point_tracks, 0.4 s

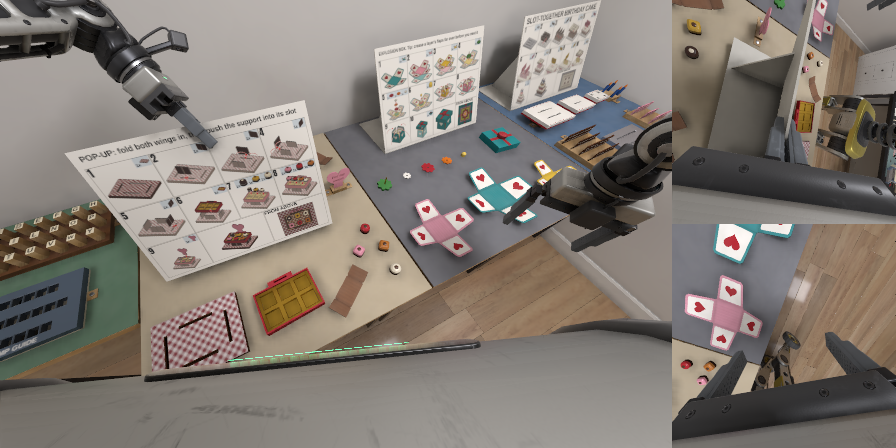R 396 13 429, 0 53 85, 87 42 -27, 110. L -246 -163 435, 56 62 55, 34 43 -84, 3. Base. Head -5 58. Camera 1343, 0 -53 -85
0: (606.4, 188.1, 0.327)
1: (505.8, 215.5, 0.446)
2: (581.5, 244.8, 0.411)
10: (145.2, 78.8, 0.369)
11: (207.6, 139.8, 0.425)
12: (209.1, 138.5, 0.444)
base: (0.000, 0.000, 0.000)
head: (-0.088, 1.011)

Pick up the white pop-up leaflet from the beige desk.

0: (606.7, 188.2, 0.327)
1: (506.0, 215.6, 0.446)
2: (581.7, 244.9, 0.411)
10: (100.0, 28.6, 0.290)
11: (186.0, 111.5, 0.356)
12: (188.0, 110.1, 0.372)
